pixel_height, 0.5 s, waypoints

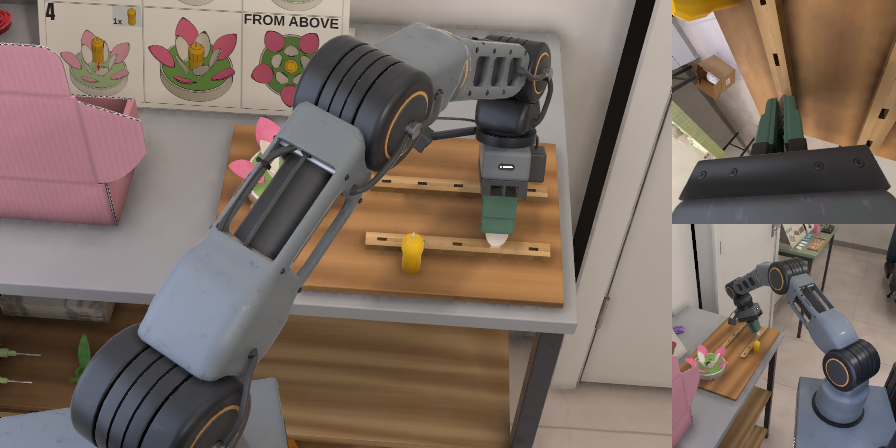R 191 1013 838, -3 89 -46, 8 46 89, 6. Camera 1069, 0 77 64, 100 0 0

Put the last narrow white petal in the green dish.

R487204078502506499494
